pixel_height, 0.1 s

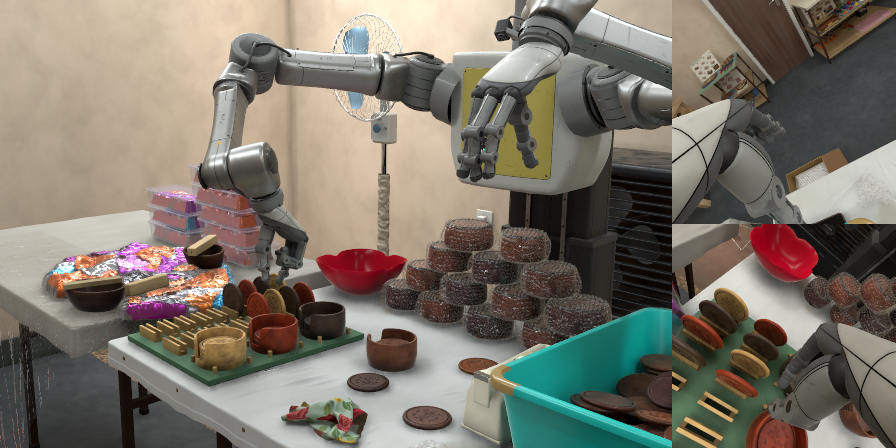R -123 432 1523, -20 96 -17, 73 27 63, 7, tips 16 34 134, 17 67 136, 7 47 80, -11 44 71. L 200 135 985, 0 100 0, 70 0 71, 104, tips 9 10 133, 25 -112 135, 6 -113 135, -11 -113 131. Base. Camera 560, 0 21 98, 100 0 0

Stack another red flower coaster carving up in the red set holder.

R264275125512500486499t500500500i500500500m500500500r500500500 L498162425 B500500500
